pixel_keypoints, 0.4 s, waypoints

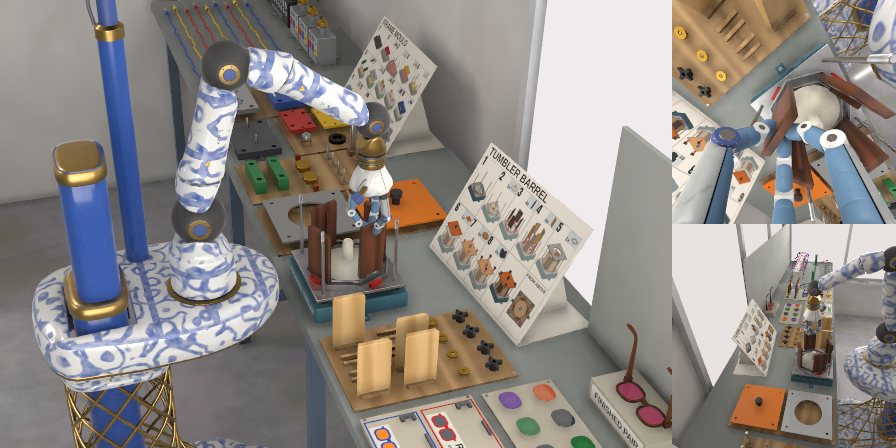R 74 1 2156, 0 85 53, -65 -40 64, 8, tips 0 -18 147, 8 5 144, -8 5 145. Base. Camera 1349, 0 -85 -53

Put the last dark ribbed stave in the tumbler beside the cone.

R532437504536511505530506503t500515493i497490496m506489494 B500500500
